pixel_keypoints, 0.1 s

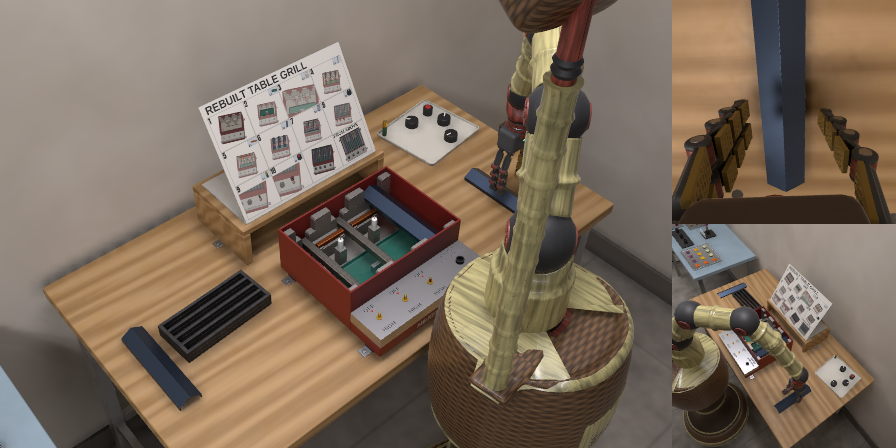R 456 -118 2162, 0 71 70, 76 -46 46, 70. Base. Camera 1503, 0 -71 -70

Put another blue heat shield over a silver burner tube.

R676391508
